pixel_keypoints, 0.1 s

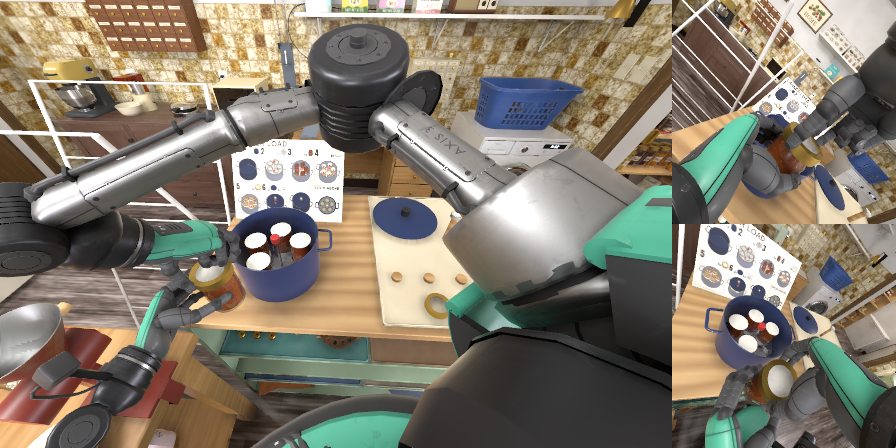R -222 79 395, 2 73 69, 55 -58 60, 61, tips 15 8 124, 24 84 125, 6 84 126, -10 43 56, -22 41 51. L -223 114 424, 76 -34 55, 64 53 -56, 56, tips 16 -12 124, 21 -83 125, 4 -84 126, -12 -83 122, -28 -78 109. Base. Head -32 42. Camera 598, 1 -73 -68

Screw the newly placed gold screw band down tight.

R340489496355584511391547484t500500500i501500500m500500500r500499500l500500500 L304644500389606510377573491t502456486i500525496m500516497r500507499l500501500 B500500500
